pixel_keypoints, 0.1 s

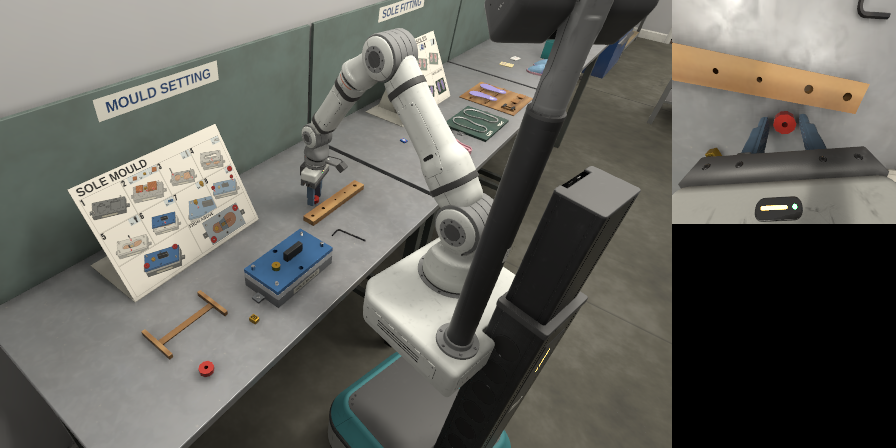R -68 -83 1440, -7 77 64, -37 58 -73, 43. Base. Camera 885, 6 -76 -64

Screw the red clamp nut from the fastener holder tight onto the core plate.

R479412500479457490476462510 B500500500
